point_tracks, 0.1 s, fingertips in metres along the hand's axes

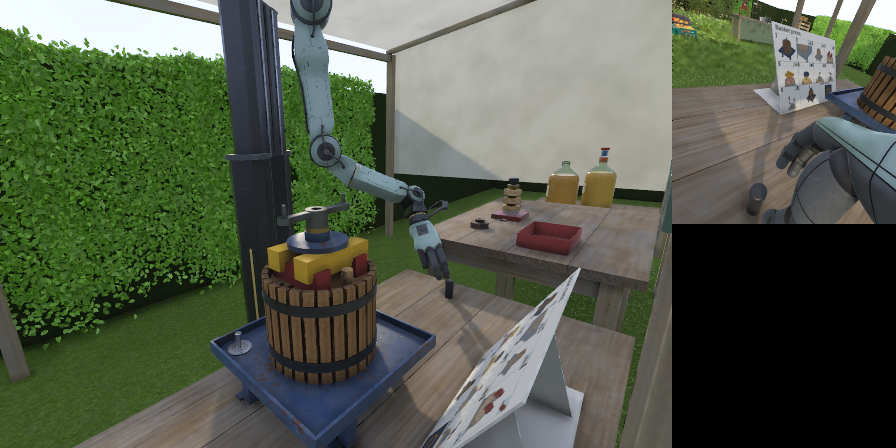R 337 147 1045, 35 92 18, -19 26 -95, 54, tips 19 20 148, 31 93 150, 8 92 150, -13 49 80. Base. Camera 519, -3 -97 -26
0: (428.8, 234.8, 1.023)
1: (438.5, 264.5, 1.080)
2: (441.2, 273.5, 1.010)
3 thumb: (0.019, 0.020, 0.148)
4 index: (0.031, 0.093, 0.150)
5 middle: (0.008, 0.092, 0.150)
6 ring: (-0.013, 0.049, 0.080)
base: (0.000, 0.000, 0.000)

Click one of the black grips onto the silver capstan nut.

0: (433.1, 242.2, 1.027)
1: (442.6, 271.4, 1.083)
2: (445.5, 280.9, 1.013)
3 thumb: (0.020, 0.020, 0.148)
5 middle: (0.008, 0.093, 0.149)
6 ring: (-0.013, 0.049, 0.081)
